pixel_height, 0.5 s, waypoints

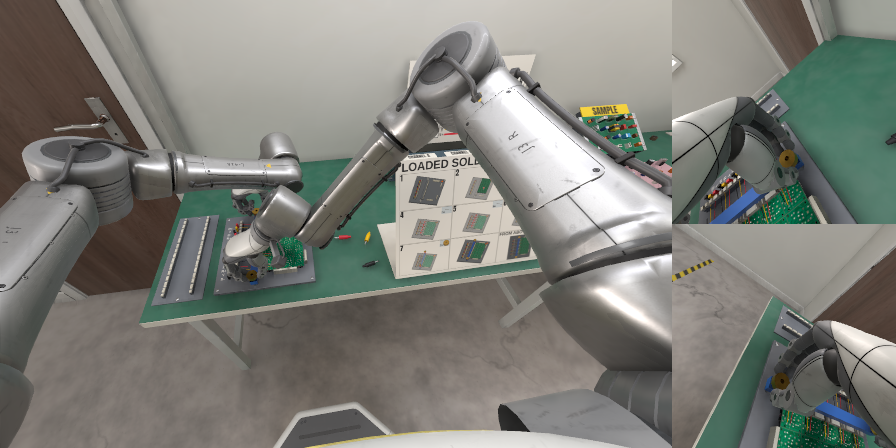R -204 554 325, 1 100 1, -100 1 -1, 21, tips 15 31 134, 25 68 135, 7 70 135, -11 43 71. L -239 553 544, 1 100 1, 100 -1 1, 23, tips 15 -29 134, 26 -67 136, 7 -68 135, -11 -43 71. Base. Camera 598, 0 75 66, 100 0 0

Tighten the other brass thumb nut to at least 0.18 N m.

R250273045499536501483t501510497i500495499m500495498r500500497 L255209045499535502481t501487497i499505498m500504498r500500495 B500500500
